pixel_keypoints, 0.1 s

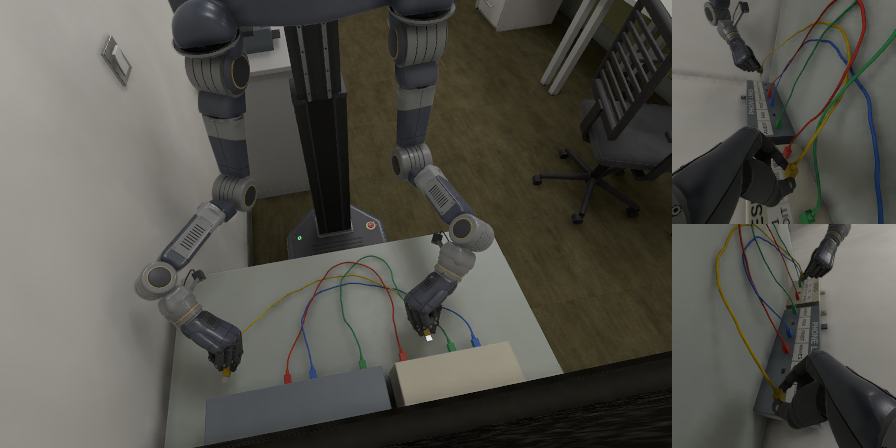R -237 308 686, 3 95 30, 99 1 -13, 3, tips 15 35 125, 16 60 126, 7 45 64, -10 43 56, -22 41 51. L 199 235 703, 18 94 28, 97 -21 11, 3, tips 14 -33 124, 16 -57 126, 6 -45 63, -10 -42 56, -22 -41 51. Base. Camera 812, -6 -53 -84

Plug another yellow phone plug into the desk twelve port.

R383643503392714501399713504t501510497i502490497m500499500r500500500l500500500 L583593504591663502583665503t502481493i503519492m500500500r500500500l501500500
